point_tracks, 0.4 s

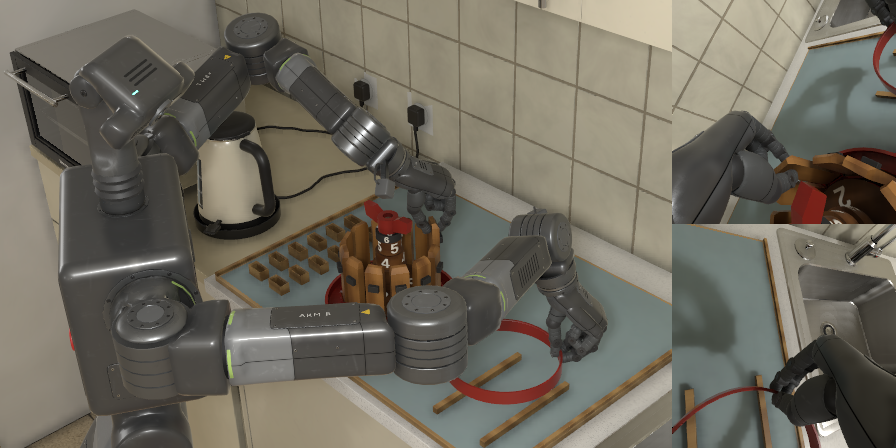R 342 192 1687, -24 81 53, 97 22 10, 0, tips 14 40 124, 23 50 125, 6 52 124, -10 43 56, -22 42 51. L 160 2 1840, 9 74 67, -99 16 -4, 0, tips 16 -37 124, 16 -59 125, 7 -45 63, -10 -43 56, -22 -42 50. Base. Camera 1186, -7 -84 -53
0: (589.2, 287.8, 1.623)
1: (554.5, 348.2, 1.686)
2: (567.0, 350.9, 1.688)
3: (0.014, 0.040, 0.124)
4: (0.023, 0.050, 0.125)
5: (0.006, 0.052, 0.124)
6: (-0.010, 0.043, 0.056)
7: (-0.022, 0.042, 0.051)
10: (429.9, 168.6, 1.760)
11: (426.1, 225.4, 1.840)
12: (438.0, 223.5, 1.841)
13: (0.016, -0.037, 0.124)
14: (0.016, -0.059, 0.125)
15: (0.007, -0.045, 0.063)
16: (-0.010, -0.043, 0.056)
17: (-0.022, -0.042, 0.050)
base: (0.000, 0.000, 0.000)

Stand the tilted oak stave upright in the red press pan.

0: (590.1, 287.7, 1.622)
1: (554.7, 348.0, 1.685)
2: (567.2, 350.8, 1.687)
3: (0.023, 0.079, 0.099)
4: (0.019, 0.032, 0.116)
5: (0.004, 0.032, 0.110)
7: (-0.021, 0.041, 0.051)
10: (430.8, 184.2, 1.774)
11: (426.9, 239.9, 1.854)
12: (438.8, 238.0, 1.855)
13: (0.017, -0.051, 0.119)
14: (0.018, -0.046, 0.121)
17: (-0.021, -0.041, 0.051)
